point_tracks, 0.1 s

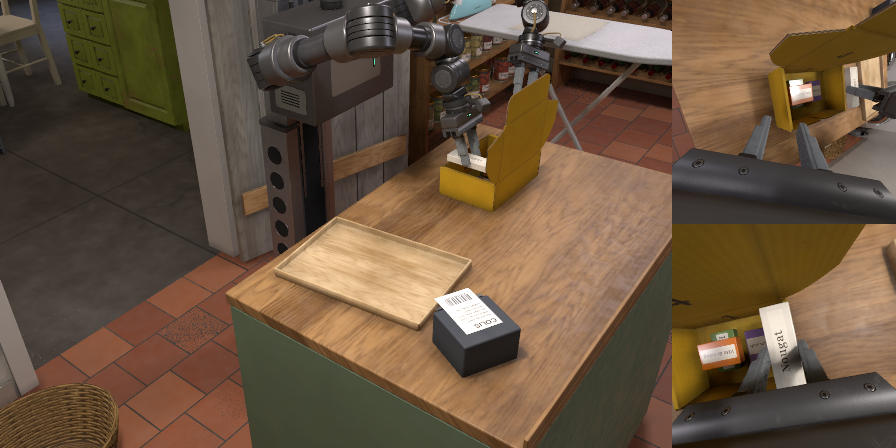R 332 -164 1709, 29 90 32, -64 43 -63, 39. L 504 -353 1872, -16 99 -1, -83 -14 -53, 36. Base. Camera 920, -4 -84 -54
0: (458.4, 109.5, 1.671)
1: (476.0, 151.8, 1.728)
2: (463.6, 160.6, 1.691)
10: (529.3, 47.9, 1.872)
11: (515.2, 89.4, 1.857)
12: (529.6, 94.4, 1.887)
base: (0.000, 0.000, 0.000)

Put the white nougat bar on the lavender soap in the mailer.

0: (469.1, 111.9, 1.706)
1: (485.9, 153.4, 1.762)
2: (474.8, 161.6, 1.727)
10: (529.3, 48.0, 1.873)
11: (515.1, 89.4, 1.857)
12: (529.6, 94.4, 1.887)
